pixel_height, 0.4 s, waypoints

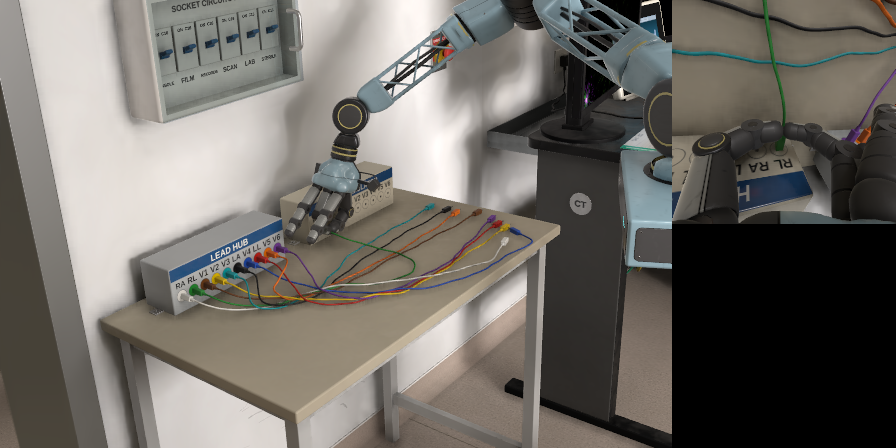R -63 764 1791, -25 95 -17, -51 -28 -82, 0, tips 0 -13 158, 30 118 163, 0 8 160, -30 116 165. Base. Camera 799, -2 38 92, 100 6 0

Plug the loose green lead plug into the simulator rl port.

R326231037501500501500t500504498i500494504m500495497r500501499 B500500500
